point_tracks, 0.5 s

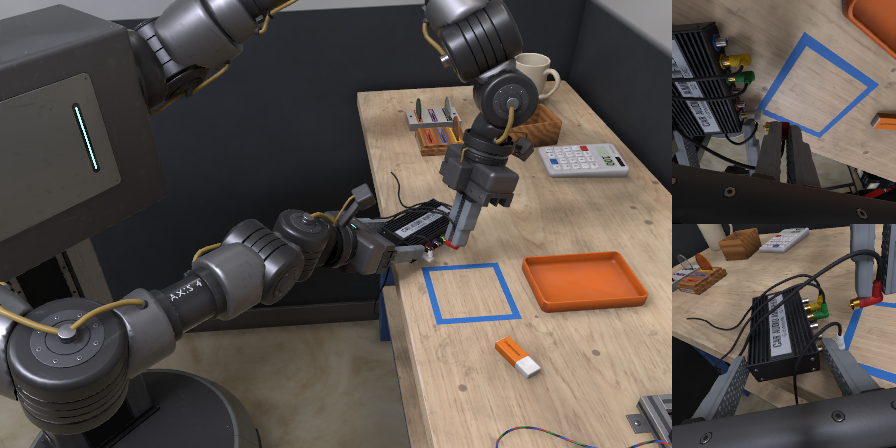R 95 23 905, 72 -2 70, 63 46 -63, 76. L 176 16 837, -21 88 42, 37 47 -80, 8. Camera 602, -3 -79 -61
0: (341.6, 241.3, 0.821)
1: (375.0, 223.7, 0.935)
2: (417.7, 252.7, 0.874)
10: (482.0, 157.5, 0.786)
11: (461.3, 238.9, 0.826)
12: (451.0, 229.7, 0.848)

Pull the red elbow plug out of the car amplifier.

0: (324.9, 242.6, 0.799)
1: (359.8, 223.4, 0.915)
2: (405.6, 255.4, 0.850)
10: (483.6, 101.1, 0.738)
11: (467.6, 191.0, 0.778)
12: (455.7, 185.9, 0.791)
